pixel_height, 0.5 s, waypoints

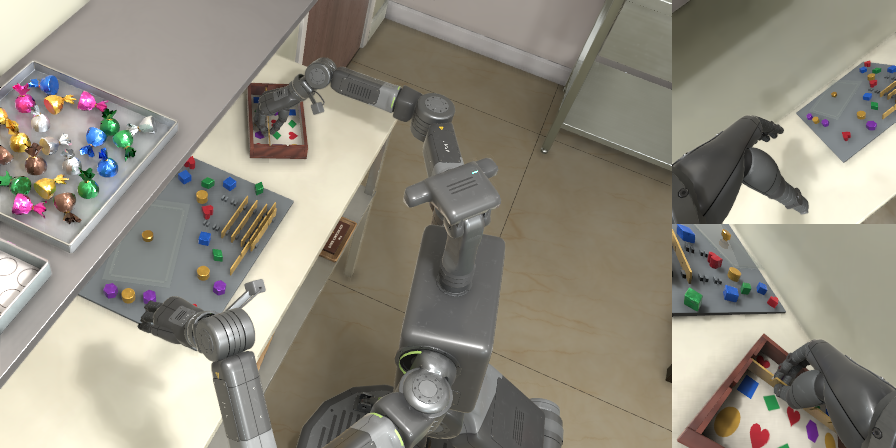R 19 1460 1478, -8 100 0, -98 -8 -17, 1, tips 15 39 124, 23 56 125, 6 54 126, -10 43 56, -22 42 51. L -110 1229 716, -1 98 18, 83 11 -54, 96, tips 15 12 123, 21 -106 124, 4 -106 125, -13 -107 122, -28 -104 102. Base. Camera 1495, 11 77 62, 99 -13 0

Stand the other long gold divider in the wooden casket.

R269122066500501500512t500494500i500505500m500506500r500498506l500499504 L182330267500500500500 B500500500
